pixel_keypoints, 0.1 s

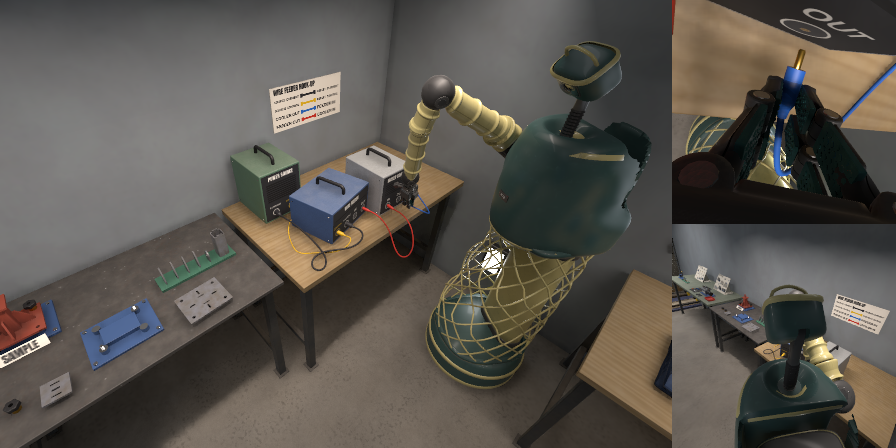R 392 -115 1784, 14 49 86, 71 -65 26, 15. Base. Camera 1124, 1 -77 -64

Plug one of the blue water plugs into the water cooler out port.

R572448501569468502571465500 B500500500
